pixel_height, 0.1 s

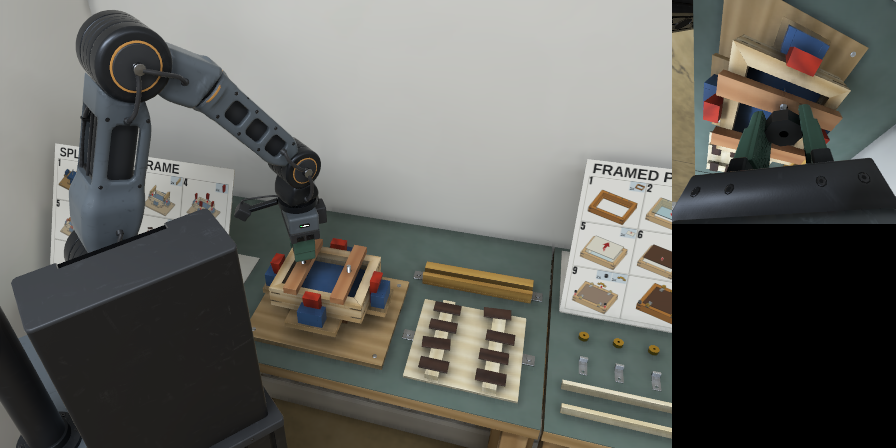R -95 723 866, 0 100 0, -26 0 97, 33. Base. Camera 882, -3 61 79, 100 4 0

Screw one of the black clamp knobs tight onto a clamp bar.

R301246158499500500468 B500500500
